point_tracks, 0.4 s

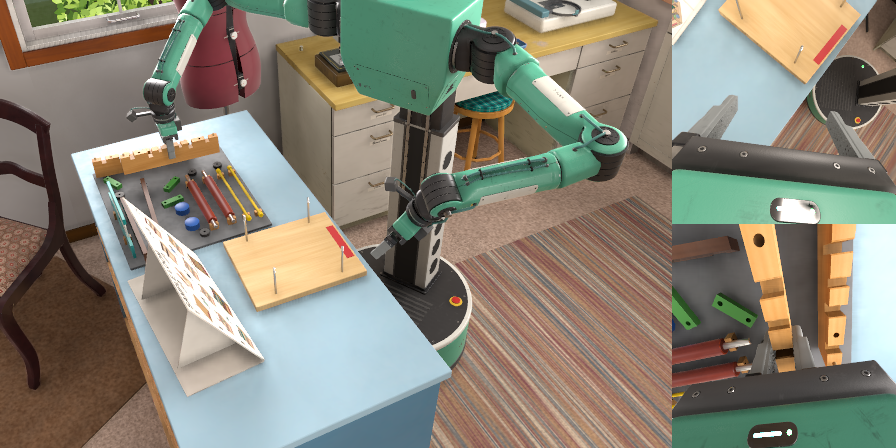R -511 -221 2080, 0 76 65, -41 -59 70, 20. L 126 33 1547, -43 45 78, 57 -54 62, 110. Base. Camera 1267, 0 -76 -65
0: (163.3, 117.8, 2.002)
1: (171.1, 154.8, 2.066)
2: (168.0, 148.1, 2.094)
10: (417.3, 213.5, 1.453)
11: (404.2, 222.4, 1.587)
12: (374.7, 253.4, 1.506)
base: (0.000, 0.000, 0.000)

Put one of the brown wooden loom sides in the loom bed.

0: (175.1, 112.8, 1.919)
1: (182.1, 149.7, 1.990)
2: (180.4, 146.2, 2.004)
10: (417.7, 213.7, 1.453)
11: (404.5, 222.5, 1.587)
12: (375.0, 253.6, 1.506)
